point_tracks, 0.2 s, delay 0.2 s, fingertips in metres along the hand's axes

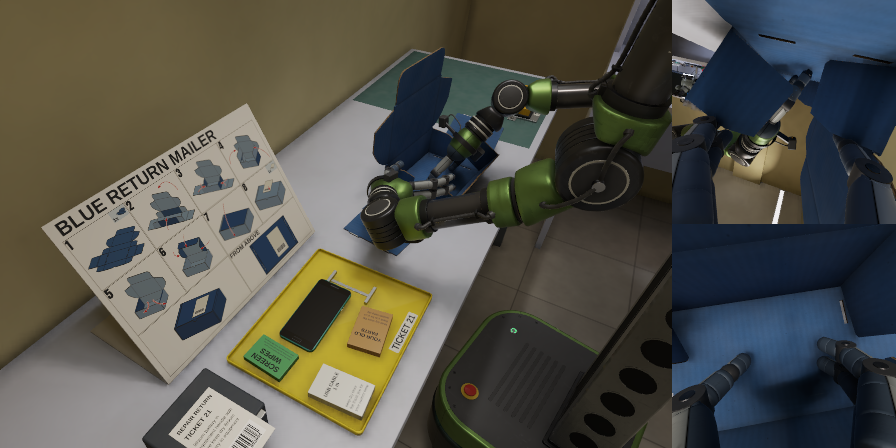R 260 -130 1125, -30 46 84, 67 -53 52, 72, tips 0 -45 145, 12 44 147, -12 44 146. L 190 -111 1002, 68 -38 63, -73 -36 58, 116, tips 0 65 149, 12 -71 148, -12 -66 149. Base. Camera 667, 1 -75 -66
0: (465.3, 141.3, 1.025)
1: (429.0, 179.5, 1.101)
2: (449.3, 162.3, 1.149)
3 thumb: (0.000, -0.045, 0.145)
4 index: (0.012, 0.044, 0.147)
5 middle: (-0.012, 0.044, 0.146)
10: (387.9, 191.1, 0.927)
11: (395.7, 164.4, 1.042)
12: (447.6, 182.4, 0.963)
13 thumb: (0.000, 0.065, 0.149)
14 index: (0.012, -0.071, 0.148)
15 middle: (-0.012, -0.066, 0.149)
base: (0.000, 0.000, 0.000)

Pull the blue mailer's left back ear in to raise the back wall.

0: (464.2, 146.9, 1.034)
1: (427.9, 185.8, 1.108)
2: (450.3, 166.3, 1.161)
3 thumb: (0.000, -0.055, 0.146)
5 middle: (-0.012, 0.044, 0.147)
10: (384.7, 193.0, 0.938)
11: (394.0, 167.5, 1.052)
12: (443.6, 183.8, 0.973)
13 thumb: (0.000, 0.064, 0.149)
14 index: (0.012, -0.066, 0.149)
15 middle: (-0.012, -0.065, 0.149)
